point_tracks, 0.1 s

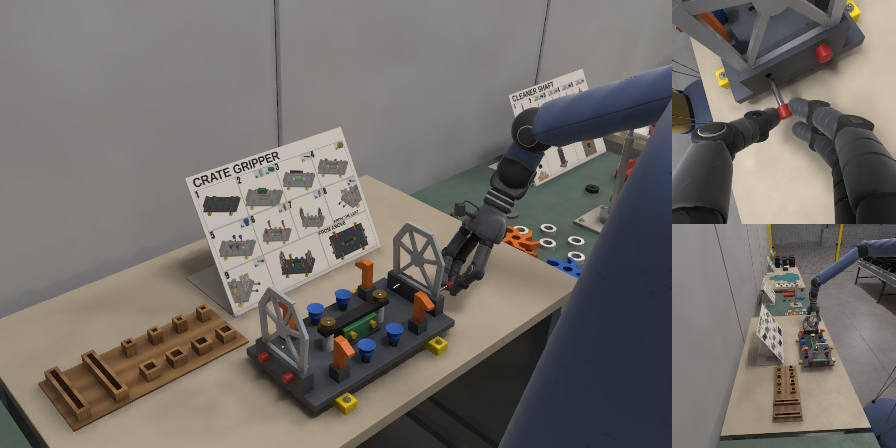R 243 122 1498, -47 88 12, -26 -27 93, 10, tips 0 -15 176, 15 14 179, -15 21 178. Base. Camera 919, 1 -86 -50
0: (480.8, 231.4, 1.484)
1: (455.3, 284.5, 1.485)
2: (449.4, 279.6, 1.512)
3: (0.000, -0.015, 0.176)
4: (0.015, 0.014, 0.179)
5: (-0.015, 0.021, 0.178)
base: (0.000, 0.000, 0.000)

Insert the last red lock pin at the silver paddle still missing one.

0: (479.1, 232.6, 1.481)
1: (452.6, 285.0, 1.486)
2: (448.6, 281.7, 1.505)
3: (0.000, -0.006, 0.173)
4: (0.015, -0.002, 0.173)
